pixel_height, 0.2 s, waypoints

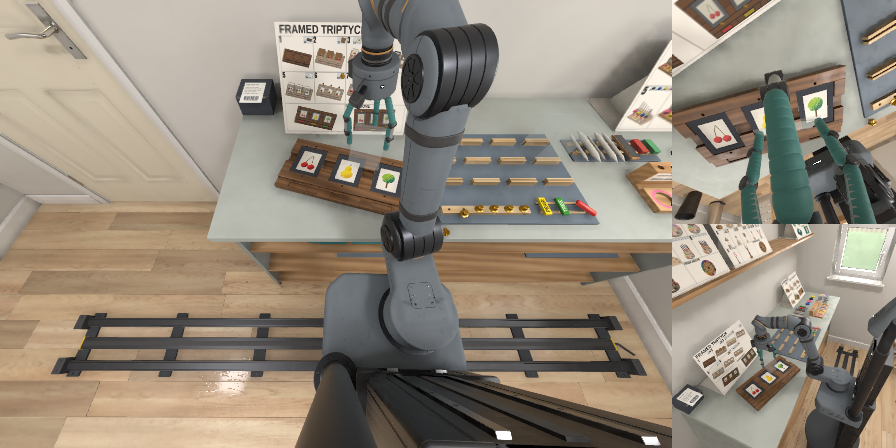R 98 452 520, 7 100 -2, 98 -6 21, 105. Base. Camera 564, 0 89 47, 100 0 0

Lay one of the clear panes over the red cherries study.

R350136107501500501497 B500500500
